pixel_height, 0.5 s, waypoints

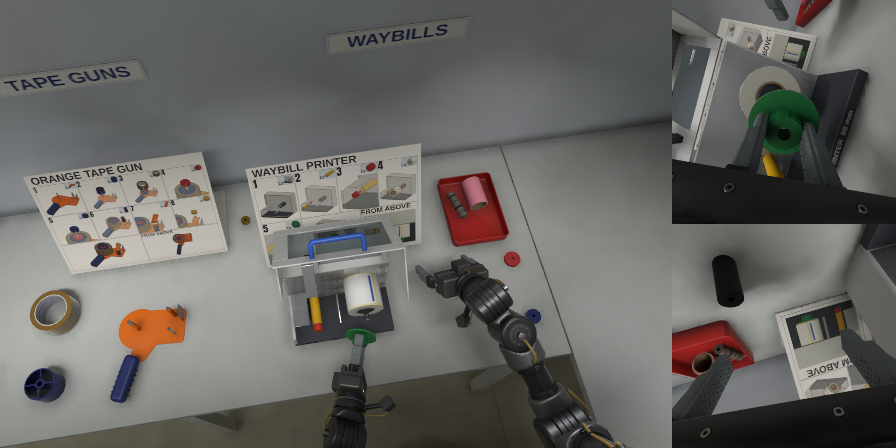R 235 1175 444, -28 71 65, -95 -13 -27, 110. L 32 1183 257, 17 17 97, 11 98 -19, 33. Camera 1293, -2 90 43, 100 2 0

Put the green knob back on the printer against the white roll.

R441264118 L370333115519459424490
